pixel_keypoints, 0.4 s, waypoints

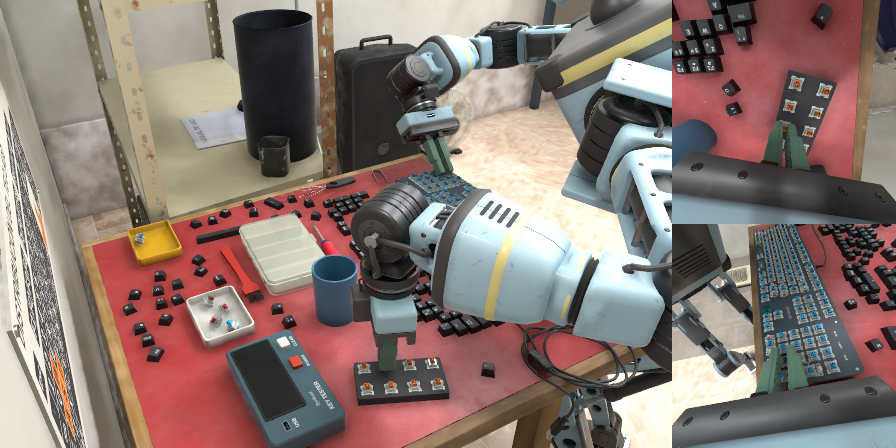R 216 -112 1199, 31 93 -20, -89 22 -39, 10. L 66 173 774, 2 84 54, 9 54 -84, 6. Base. Camera 1346, -2 -84 -54

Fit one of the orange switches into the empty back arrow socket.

R585342503611420504600424506 L560540500558660503555645497 B500500500
